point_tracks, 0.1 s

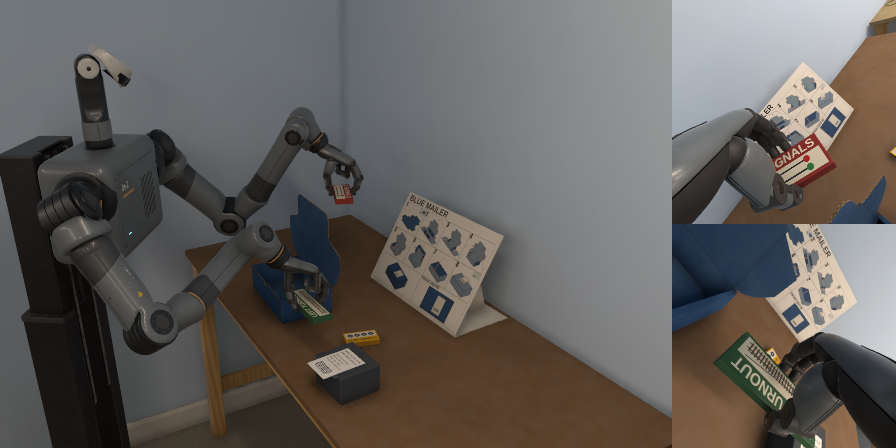R -72 198 1669, 17 97 15, 87 -23 43, 50, tips 16 14 123, 27 81 124, 6 80 125, -14 43 57. L 19 -96 1834, 5 94 35, -99 8 -7, 45, tips 16 -15 124, 26 -77 125, 6 -77 125, -14 -43 56. Base. Camera 1759, -2 -93 -38
0: (298.0, 255.3, 1.651)
1: (294.2, 304.5, 1.654)
2: (318.8, 296.9, 1.684)
3: (0.016, 0.014, 0.123)
4: (0.027, 0.081, 0.124)
5: (0.006, 0.080, 0.125)
6: (-0.014, 0.043, 0.057)
10: (339.6, 147.1, 1.792)
11: (330.1, 189.7, 1.831)
12: (353.1, 188.0, 1.836)
13: (0.016, -0.015, 0.124)
14: (0.026, -0.077, 0.125)
15: (0.006, -0.077, 0.125)
16: (-0.014, -0.043, 0.056)
base: (0.000, 0.000, 0.000)

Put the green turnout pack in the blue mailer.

0: (297.7, 255.0, 1.651)
1: (296.7, 303.3, 1.657)
2: (316.0, 297.3, 1.681)
3: (0.016, 0.024, 0.122)
4: (0.027, 0.079, 0.124)
5: (0.006, 0.071, 0.124)
6: (-0.013, 0.043, 0.057)
10: (339.3, 146.7, 1.792)
11: (332.5, 189.2, 1.832)
12: (350.3, 187.8, 1.836)
13: (0.018, -0.026, 0.122)
14: (0.026, -0.072, 0.124)
15: (0.006, -0.072, 0.124)
16: (-0.013, -0.042, 0.057)
base: (-0.006, 0.000, 0.123)
